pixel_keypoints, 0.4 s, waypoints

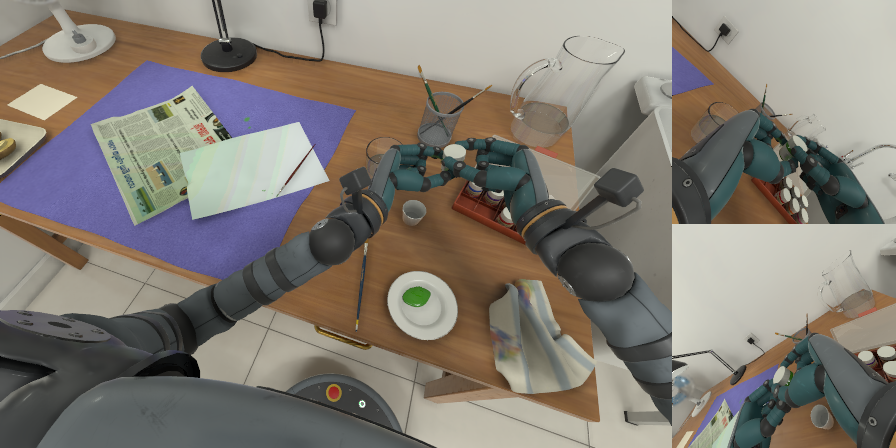R 182 -104 452, -79 -38 47, 59 -69 43, 15, tips 15 26 125, 15 68 125, 7 45 63, -10 43 56, -22 42 51. L 170 -93 473, 99 -11 12, 16 84 -52, 13, tips 18 -27 125, 15 -65 126, 7 -45 63, -10 -44 56, -22 -42 51. Camera 1280, 0 -53 -85

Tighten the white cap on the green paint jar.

R707438516616406521622395507t506513496i502486497m500500501r500500500l501500501 L533422505609420515605406501t498485496i502513496m500500500r500500500l501500500
